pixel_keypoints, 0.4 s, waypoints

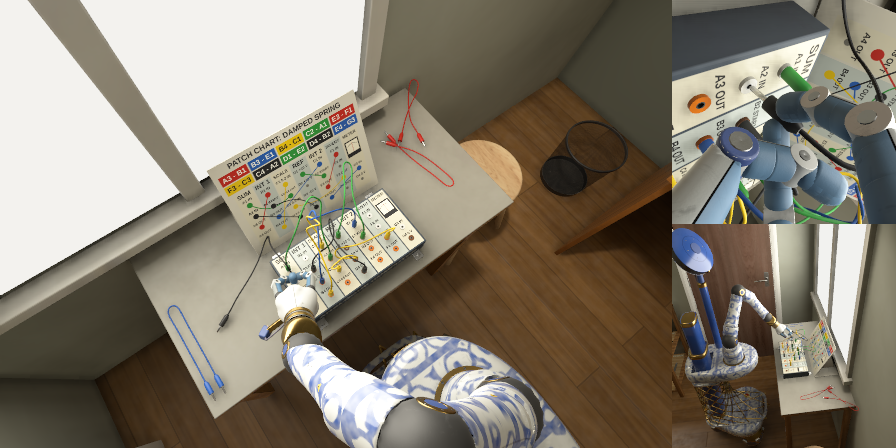R -96 124 922, -16 -41 90, -15 -89 -43, 16, tips 0 28 102, 10 -2 142, -10 -1 143. Base. Camera 995, 1 -37 -93

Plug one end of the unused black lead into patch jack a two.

R462628503460589502457573505t500500500i481500490m518498490 B500501500
